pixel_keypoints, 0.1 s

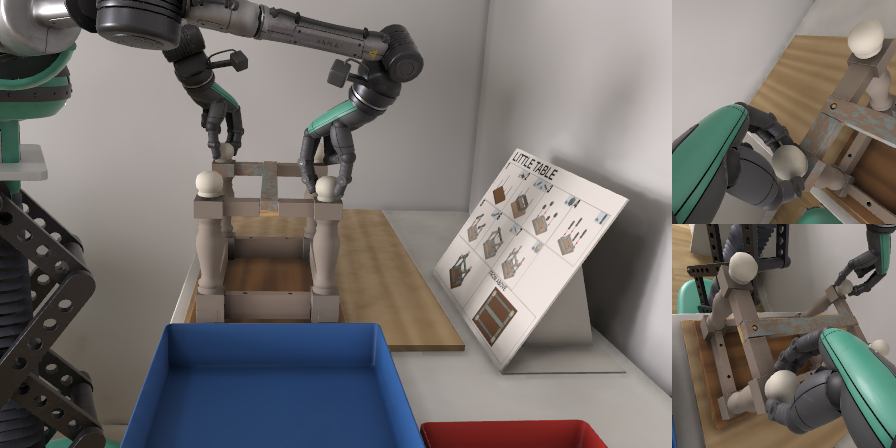R -13 -57 971, -3 96 26, -76 -19 61, 31, tips 15 25 124, 24 69 125, 7 73 126, -10 40 63, -21 39 56. L -214 -140 1236, -4 96 27, -38 23 -89, 33, tips 17 -22 124, 23 -70 125, 6 -70 125, -10 -40 63, -21 -40 57. Base. Camera 459, 4 -96 -27

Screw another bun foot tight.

R493319501496445502486437502t501511497i499492498m500491497r500500498l500500499 L387291501379389510395387493t499485497i500507499m500505498r499500498l501500498 B500500500
